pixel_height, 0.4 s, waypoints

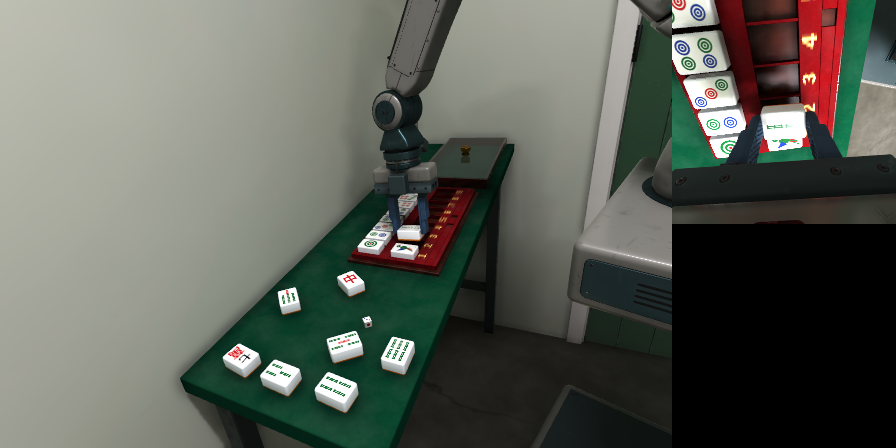R 95 366 691, 2 99 -15, 88 -9 -46, 45. Camera 421, -6 44 90, 99 14 0

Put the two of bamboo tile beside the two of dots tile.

R409230043500500500492
